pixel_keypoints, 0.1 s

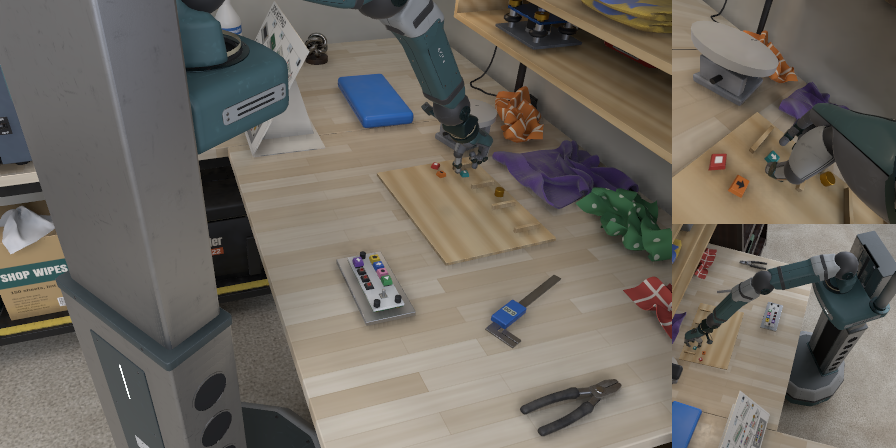R 315 -139 1423, -9 68 72, 90 -25 36, 19, tips 15 23 124, 15 71 126, 6 43 73. Base. Camera 761, 2 -81 -59

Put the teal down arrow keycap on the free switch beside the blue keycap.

R636345512624415500633409502t500500500i500500500m500500500 B500500500
